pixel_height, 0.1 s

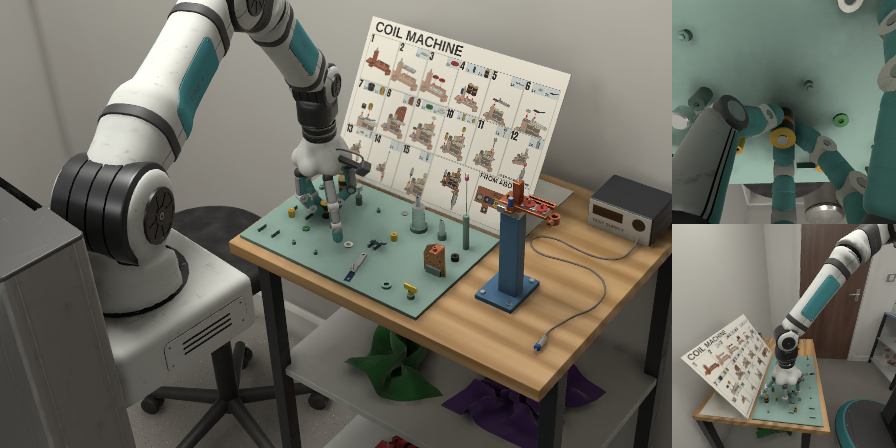R -91 1137 1610, 0 100 0, -100 0 10, 13, tips 0 -14 146, 95 -31 142, 8 11 146, -9 12 146, -99 -32 140. Base. Camera 1162, -4 59 81, 100 6 0

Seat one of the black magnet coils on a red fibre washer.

R326201034500500500487t500520487i495501503m490485488r511484488l504501502 B500500500
